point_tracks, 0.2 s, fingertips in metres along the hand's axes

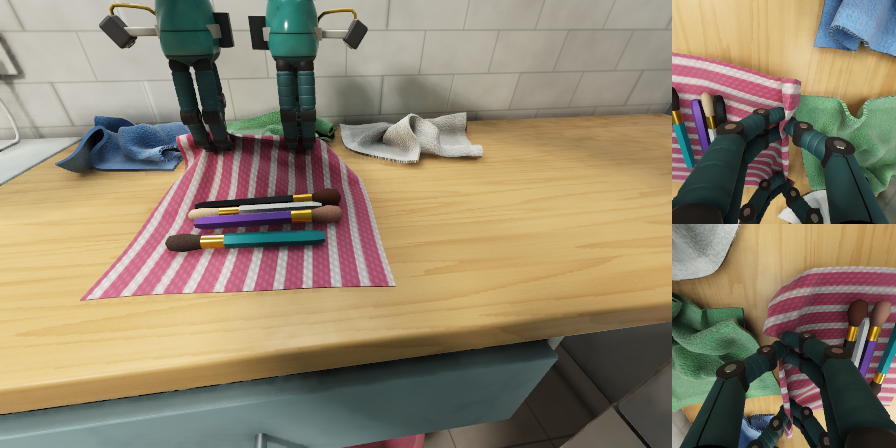R -49 -118 387, 0 82 57, 12 56 -82, 0, tips 0 -5 145, 12 6 146, -12 6 146. L -155 -111 372, 0 82 58, -13 -57 81, 0, tips 0 6 145, 12 -5 146, -12 -5 145. Base. Head -11 35. Camera 1058, 0 -82 -57
0: (291.6, 28.7, 0.319)
1: (298.8, 133.7, 0.395)
2: (299.1, 138.3, 0.378)
3 thumb: (0.000, -0.005, 0.145)
4 index: (0.012, 0.006, 0.146)
5 middle: (-0.012, 0.006, 0.146)
10: (188.7, 25.6, 0.303)
11: (217.7, 135.0, 0.380)
12: (214.6, 140.1, 0.364)
13 thumb: (0.000, 0.006, 0.145)
14 index: (0.012, -0.005, 0.146)
15 middle: (-0.012, -0.005, 0.145)
base: (0.000, 0.000, 0.000)
head: (-0.193, 0.609)

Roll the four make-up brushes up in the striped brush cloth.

0: (291.7, 28.8, 0.319)
1: (298.9, 133.7, 0.395)
2: (299.2, 138.3, 0.378)
3 thumb: (0.000, 0.019, 0.130)
4 index: (0.012, -0.014, 0.136)
5 middle: (-0.012, -0.013, 0.136)
10: (188.7, 25.7, 0.303)
11: (219.2, 132.6, 0.389)
12: (212.8, 143.0, 0.356)
13 thumb: (0.000, 0.020, 0.146)
14 index: (0.012, -0.019, 0.147)
15 middle: (-0.012, -0.019, 0.146)
